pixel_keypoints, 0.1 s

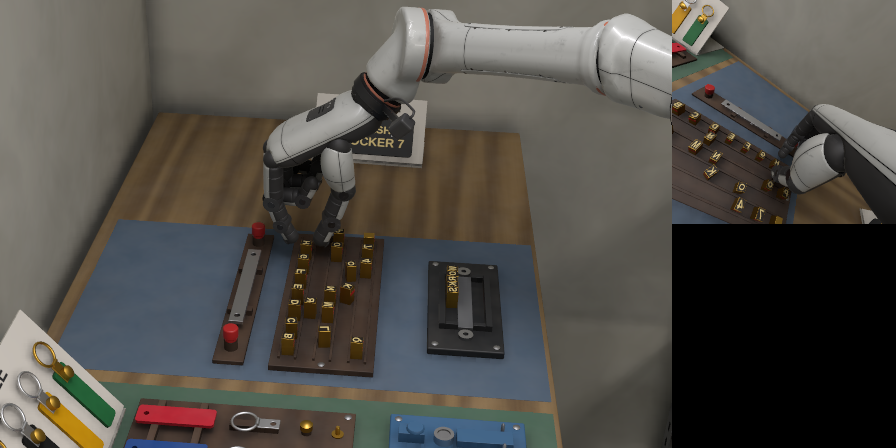R -39 9 1450, -3 86 51, -99 -8 8, 6, tips 21 47 177, 22 86 178, 9 62 105, -14 57 94, -30 55 85. Base. Camera 799, 3 -86 -51

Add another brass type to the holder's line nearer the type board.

R470393501477517501460515501t500500500i500500500m500500500r500501499l500501500 B500500500
